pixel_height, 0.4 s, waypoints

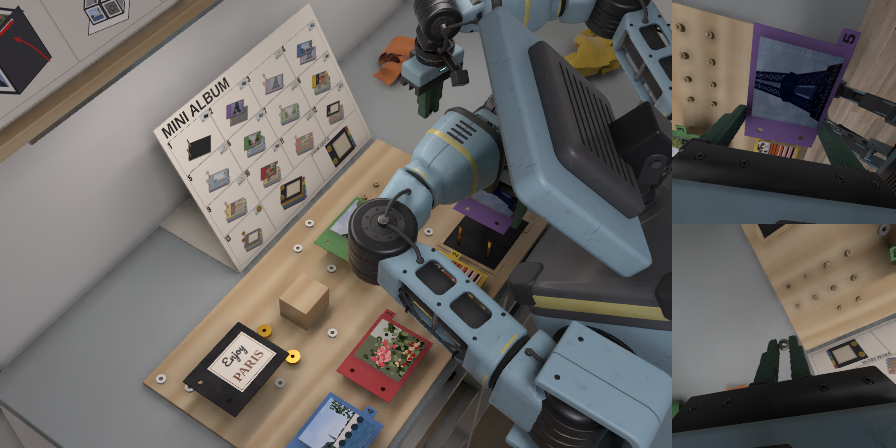R 172 1087 1206, 1 100 0, -76 1 -65, 15. L 264 1123 995, -2 100 0, 81 2 -58, 99. Base. Camera 1224, 0 76 65, 100 0 0

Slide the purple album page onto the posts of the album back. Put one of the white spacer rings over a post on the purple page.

R427107137500500500495 L484215087499500501496 B500500500
